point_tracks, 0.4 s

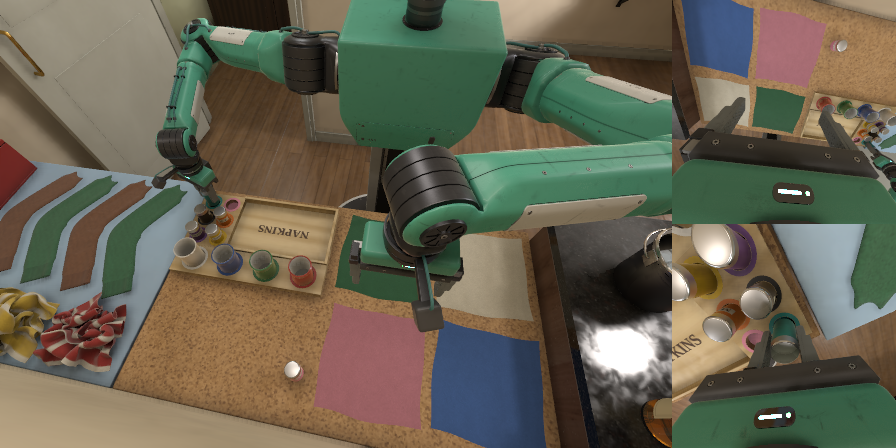R -386 -88 953, 3 53 85, -86 -42 30, 35. L 91 84 465, 3 53 85, -98 -14 12, 110. Base. Camera 817, -3 -53 -85
0: (190.9, 167.1, 0.852)
1: (214.4, 197.7, 0.945)
2: (200.9, 190.5, 0.962)
10: (410.4, 241.5, 0.363)
11: (352.8, 273.3, 0.473)
12: (441.3, 287.1, 0.457)
base: (0.000, 0.000, 0.000)

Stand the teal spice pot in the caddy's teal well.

0: (192.3, 169.5, 0.859)
1: (215.0, 199.4, 0.953)
2: (202.5, 192.7, 0.968)
10: (410.5, 241.3, 0.363)
11: (352.8, 273.1, 0.473)
12: (441.3, 287.0, 0.457)
